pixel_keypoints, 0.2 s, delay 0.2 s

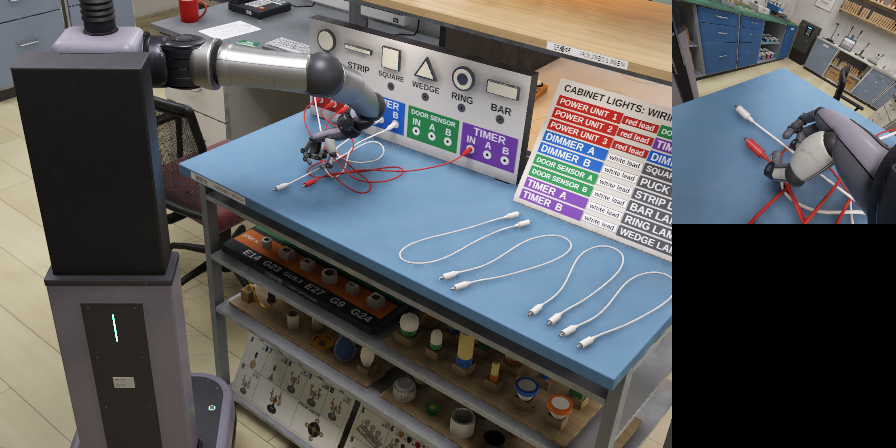R -50 -137 1963, -26 96 14, -83 -30 47, 12, tips 14 22 91, 14 57 91, 5 37 63, -8 34 56. Base. Camera 1796, 1 -85 -52

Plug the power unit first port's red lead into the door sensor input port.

R490367496478439499471433499t500500500i499500500m500500500r500500500 B500500500
